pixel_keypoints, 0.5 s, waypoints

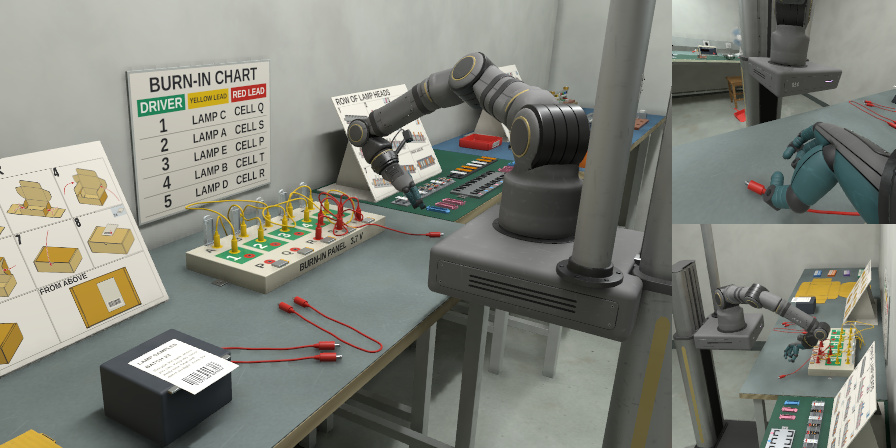R 194 -40 1453, 58 74 34, 8 37 -93, 12, tips 14 22 90, 14 57 92, 5 37 62. Base. Camera 499, 2 -95 -32

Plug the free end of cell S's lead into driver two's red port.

R559431510582491511585499506t500500500i500500500m500500499 B500500500
